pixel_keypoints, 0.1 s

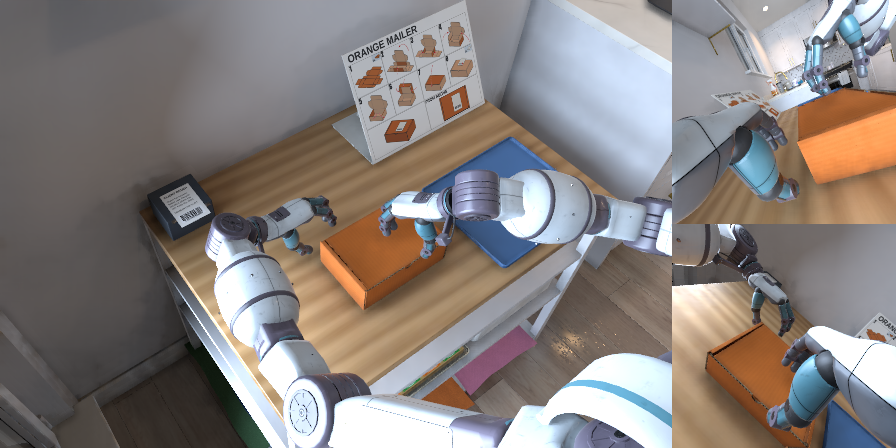R 157 34 1335, -1 60 80, -76 -52 38, 77, tips 21 9 153, 30 107 154, 6 106 155. L -43 23 1433, 45 34 82, -59 81 -1, 64, tips 21 -15 154, 30 -99 155, 6 -99 154. Base. Camera 1996, 1 -61 -79

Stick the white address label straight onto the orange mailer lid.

R580456508595524509553494505t500500500m500501499 L437505480454541487466505489t500489500i500511500m500511500 B500500500
